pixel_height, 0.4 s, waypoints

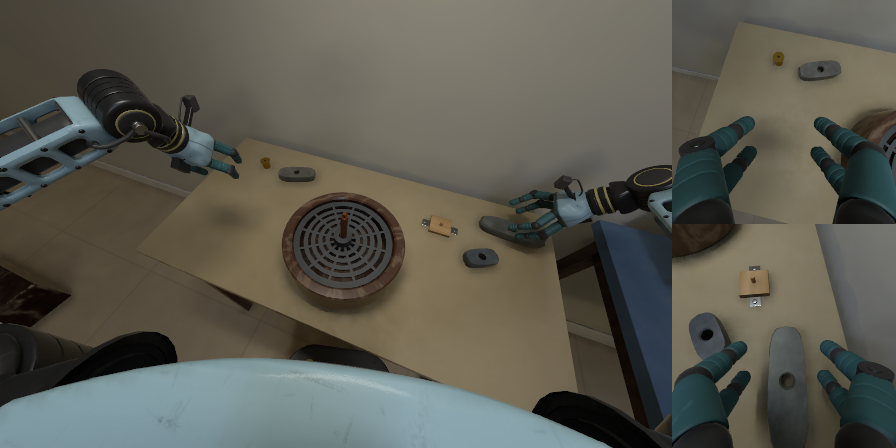R 488 491 347, -54 80 26, 44 0 90, 75, tips 18 -46 131, 19 45 131, -19 46 131, -19 -46 131. L -271 357 403, 8 88 48, 99 0 -16, 61, tips 19 39 131, 19 -38 131, -19 -39 131, -19 39 131. Base. Head 7 56. Camera 563, 0 83 56, 100 0 0

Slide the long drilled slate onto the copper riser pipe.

R511224036500499500501t500500500i500500500m500500500r500500500 L219164206500500500501t500500500i500499500m500500500r500500500 B500500500 E500500
